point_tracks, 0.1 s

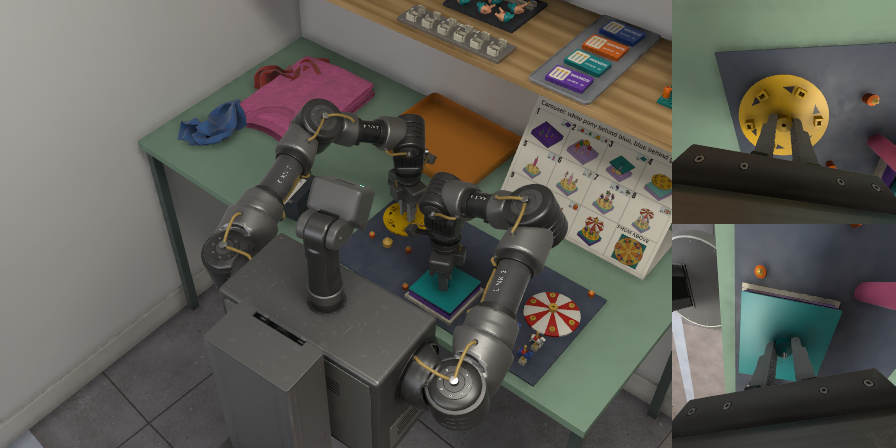R 254 133 1973, 8 71 70, 32 -69 65, 22. L 184 -27 2176, 5 70 71, 53 59 -61, 20. Base. Camera 1566, -5 -70 -71
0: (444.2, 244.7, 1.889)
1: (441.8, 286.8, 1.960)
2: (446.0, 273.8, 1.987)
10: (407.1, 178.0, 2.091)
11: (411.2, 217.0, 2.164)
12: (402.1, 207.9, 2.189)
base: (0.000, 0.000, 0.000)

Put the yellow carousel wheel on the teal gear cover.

0: (443.8, 245.1, 1.890)
1: (442.3, 283.8, 1.968)
2: (444.4, 277.4, 1.981)
10: (407.1, 178.3, 2.092)
11: (410.3, 216.3, 2.167)
12: (402.9, 209.0, 2.187)
base: (0.000, 0.000, -0.001)
